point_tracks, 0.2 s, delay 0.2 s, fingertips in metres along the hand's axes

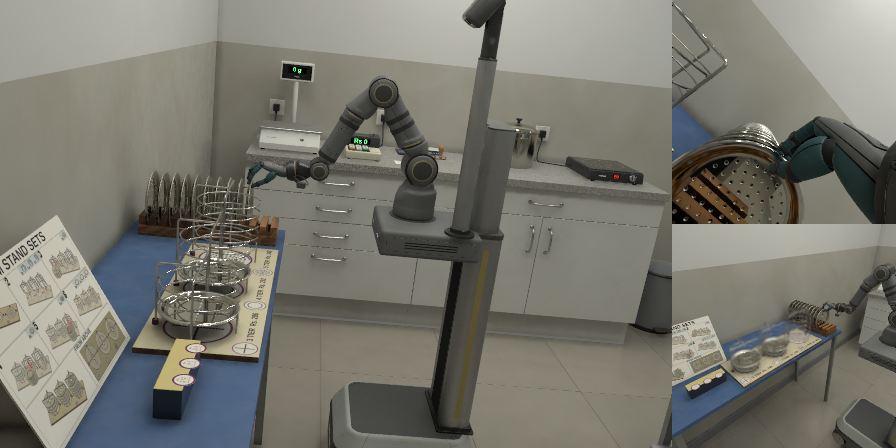R -264 -129 2109, -76 63 17, -65 -72 -24, 2, tips 13 32 105, 17 47 105, 4 46 105. Base. Camera 1511, 10 -95 -29
0: (279.4, 157.5, 2.088)
1: (253.3, 184.6, 2.112)
2: (248.6, 179.5, 2.107)
3 thumb: (0.013, 0.032, 0.105)
4 index: (0.017, 0.047, 0.105)
5 middle: (0.004, 0.046, 0.105)
base: (0.000, 0.000, 0.000)

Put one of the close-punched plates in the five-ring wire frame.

0: (279.5, 155.0, 2.086)
1: (253.2, 182.0, 2.109)
2: (248.8, 177.3, 2.105)
3 thumb: (0.015, 0.050, 0.097)
4 index: (0.017, 0.035, 0.100)
5 middle: (0.004, 0.041, 0.102)
